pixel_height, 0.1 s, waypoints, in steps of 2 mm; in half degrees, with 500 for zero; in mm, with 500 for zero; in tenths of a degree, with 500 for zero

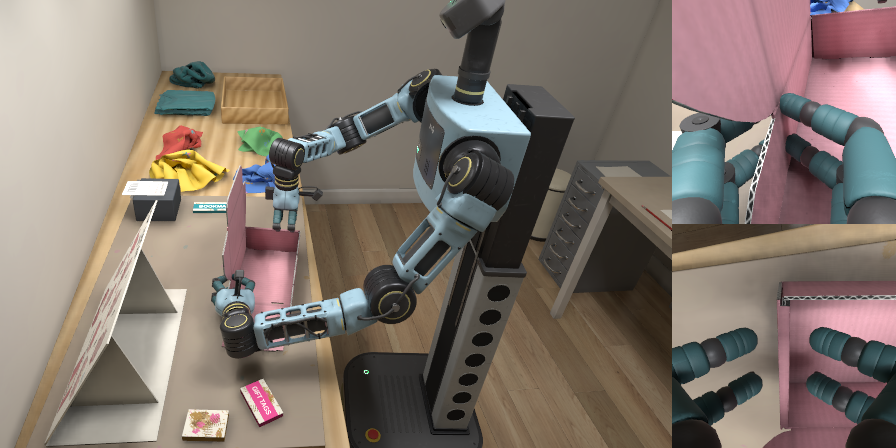R -70 782 1100, 1 100 0, -1 0 -100, 31, tips 19 -24 109, 19 23 109, -19 24 109, -19 -24 109. L -180 810 902, -23 24 94, 97 15 20, 0, tips 19 3 124, 19 -9 129, -19 -5 128, -19 7 127. Base. Camera 1669, 5 57 82, 100 -8 0

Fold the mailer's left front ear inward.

R275231437496501499493t500504499i500495499m500495499r500505499 L231285426499500499500t499487492i500532476m500529478r500470479 B500500500
